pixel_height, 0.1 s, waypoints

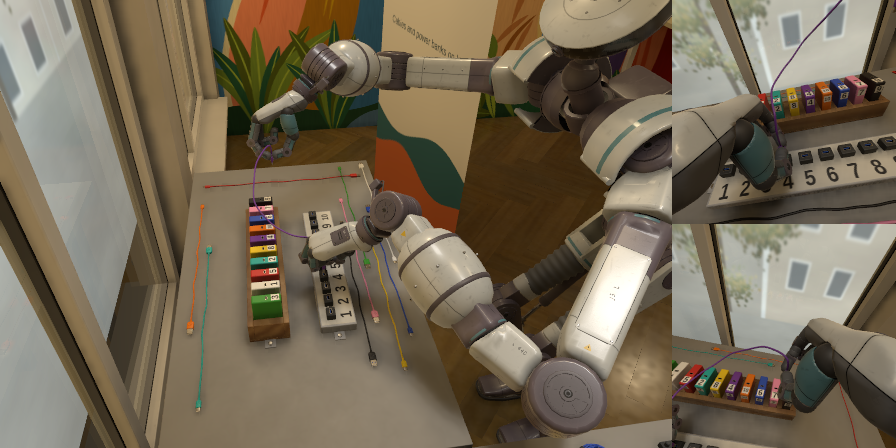R -155 642 1079, -6 93 -37, -100 -6 1, 0, tips 22 47 134, 28 67 137, 9 55 79. L -30 813 890, -17 93 32, 95 6 31, 0, tips 24 -46 133, 28 -68 136, 9 -56 78. Base. Camera 880, 0 61 79, 100 0 0

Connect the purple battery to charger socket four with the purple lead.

R270158237501499499501t506524484i505477483m500500500 L322266059500502500501t504477487i505522484m500500500 B500500500
